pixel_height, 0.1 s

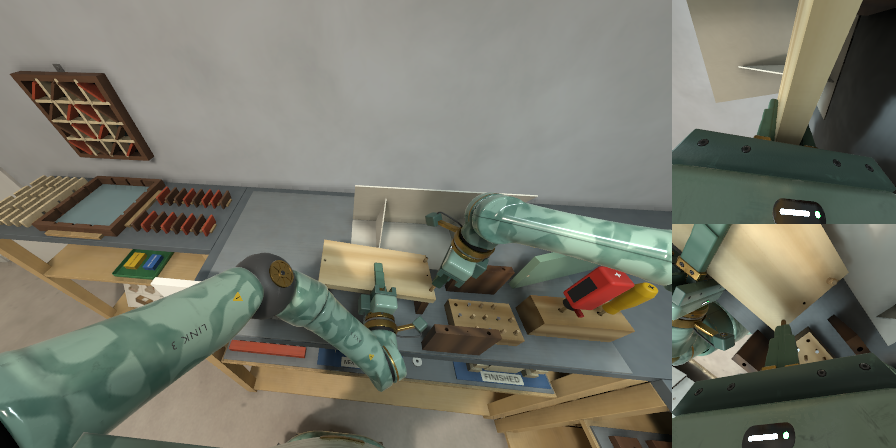R 235 486 290, -15 99 1, 57 8 82, 0. L 103 518 340, 7 0 100, -15 99 1, 18. Base. Head 5 46. Camera 625, 0 72 70, 100 0 0

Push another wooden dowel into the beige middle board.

R437282132500500500501 L376270108500500501482 B500500500
